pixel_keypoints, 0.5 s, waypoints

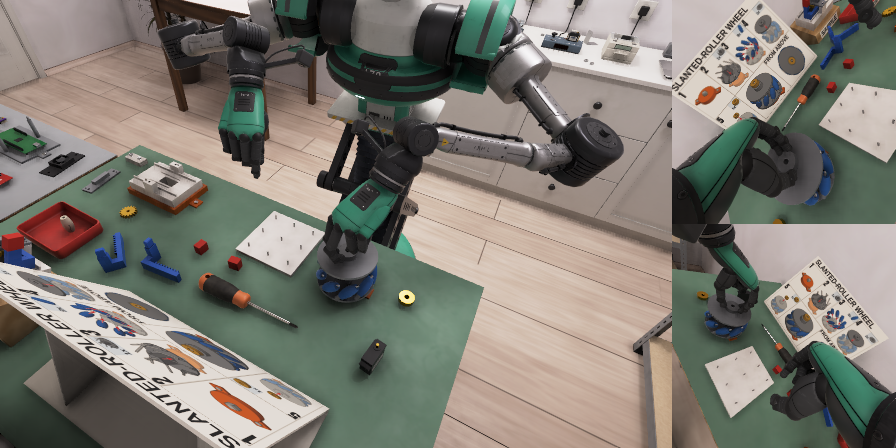R -148 -112 712, -4 73 69, 0 69 -73, 16, tips 15 25 125, 15 68 126, 6 44 74, -10 41 66, -21 39 59. L 21 42 662, -4 72 69, 77 -41 48, 26, tips 15 -26 124, 24 -66 125, 7 -68 125, -11 -43 56, -22 -42 51. Base. Camera 1408, 4 -72 -69

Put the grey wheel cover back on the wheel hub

R414322500423404497420418503t500500500i500500500m500500500r500500499l500500499 L516465516516535508504547519t501482495i499509498m500511496r500500500l501501500 B500500500
